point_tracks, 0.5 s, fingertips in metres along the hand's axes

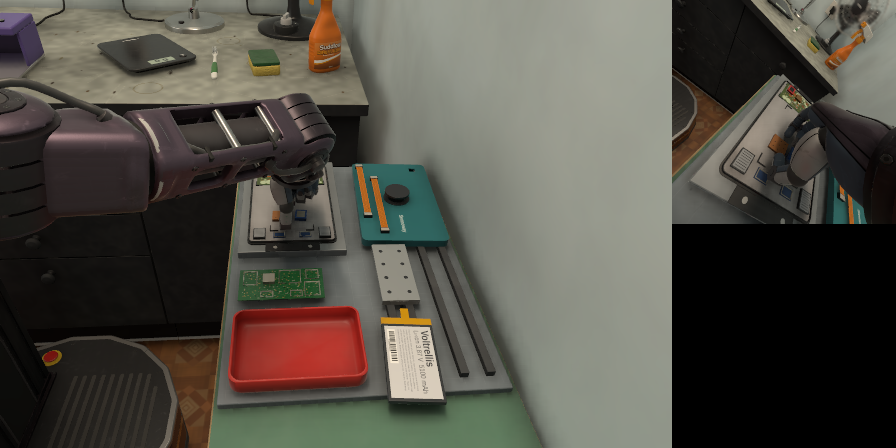R -71 -10 680, -6 80 60, -8 -60 79, 15, tips 14 20 90, 14 59 91, 6 36 62, -8 34 55, -18 34 49. Base. Camera 1317, 5 -79 -61
0: (283.8, 137.4, 0.609)
1: (283.9, 223.2, 0.667)
2: (284.0, 208.4, 0.694)
3 thumb: (0.014, 0.020, 0.090)
4 index: (0.014, 0.059, 0.091)
5 middle: (0.006, 0.036, 0.062)
6 ring: (-0.008, 0.034, 0.055)
7 little: (-0.018, 0.034, 0.049)
base: (0.000, 0.000, 0.000)

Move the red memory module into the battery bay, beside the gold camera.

0: (275.0, 97.8, 0.621)
1: (276.5, 185.3, 0.680)
2: (276.9, 172.0, 0.708)
7 little: (-0.017, 0.033, 0.050)
